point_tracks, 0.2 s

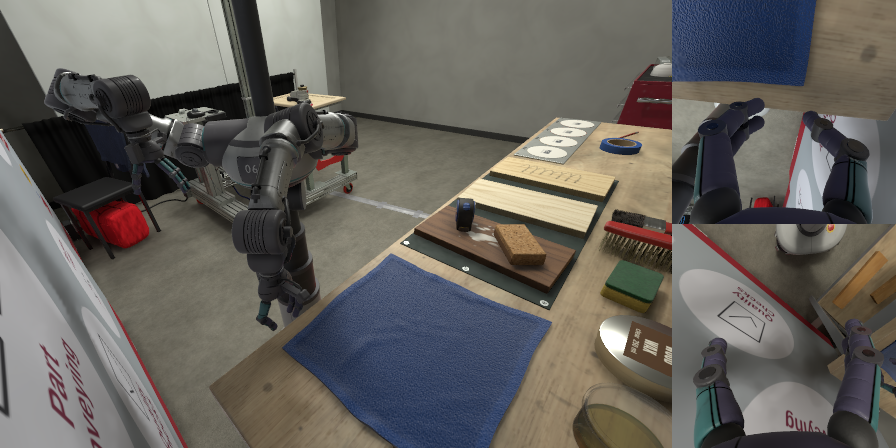R -346 -71 619, 8 84 54, 100 -7 -4, 83, tips 0 -50 96, 8 49 97, -8 49 97. L -88 155 519, 8 84 54, -67 44 -59, 28, tips 0 20 96, 8 -20 97, -8 -20 97. Camera 456, -8 -84 -54
0: (134.8, 126.3, 0.555)
1: (134.8, 189.2, 0.621)
2: (185.7, 185.5, 0.617)
3: (0.000, -0.050, 0.096)
4: (0.008, 0.049, 0.097)
5: (-0.008, 0.049, 0.097)
10: (268.1, 260.2, 0.455)
11: (270.4, 325.5, 0.505)
12: (293.0, 307.5, 0.533)
13: (0.000, 0.020, 0.096)
14: (0.008, -0.020, 0.097)
15: (-0.008, -0.020, 0.097)

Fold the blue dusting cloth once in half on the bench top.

0: (134.9, 126.3, 0.555)
1: (134.9, 189.2, 0.621)
2: (185.8, 185.5, 0.617)
10: (269.9, 262.4, 0.455)
11: (272.1, 327.6, 0.505)
12: (294.5, 309.6, 0.534)
14: (0.008, -0.019, 0.096)
15: (-0.008, -0.019, 0.097)
